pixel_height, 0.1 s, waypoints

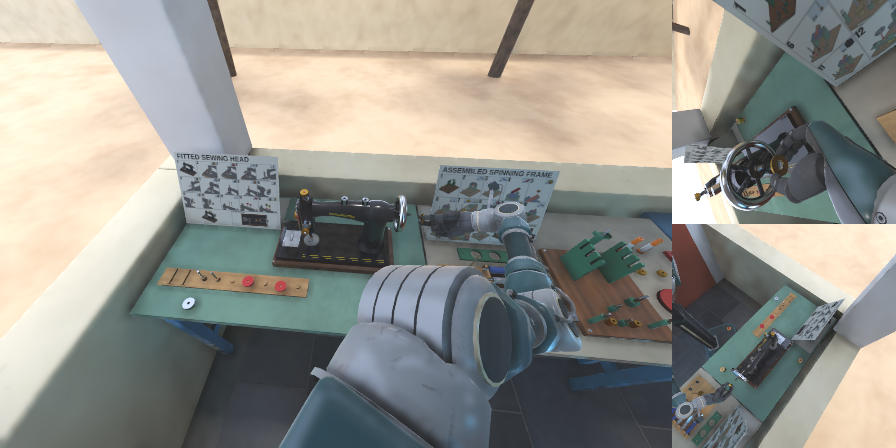R 283 574 496, -100 3 5, 5 86 51, 25, tips 16 27 124, 24 68 125, 7 67 125, -10 41 58, -22 41 52. Base. Head -57 50. Camera 796, 0 77 64, 100 0 0

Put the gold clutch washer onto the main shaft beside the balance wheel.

R417215228499503503485t500506499i500498499m500497499r500500500l500500500 B500500500 E502499
